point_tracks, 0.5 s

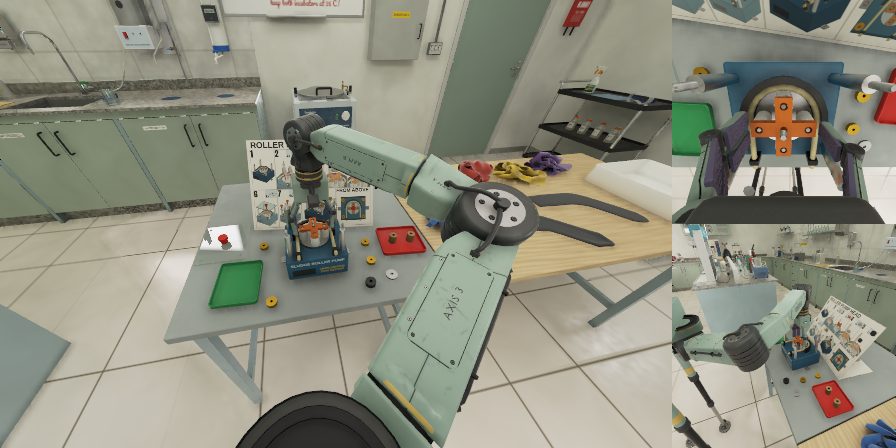R -62 2 622, 0 77 64, 98 -12 14, 87. Base. Camera 1311, 0 -76 -65
0: (309.2, 186.0, 0.545)
1: (293.1, 226.0, 0.614)
2: (331.5, 221.5, 0.629)
base: (0.000, 0.000, 0.000)

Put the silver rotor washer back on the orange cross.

0: (310.0, 181.7, 0.536)
1: (292.2, 223.0, 0.605)
2: (333.8, 218.1, 0.621)
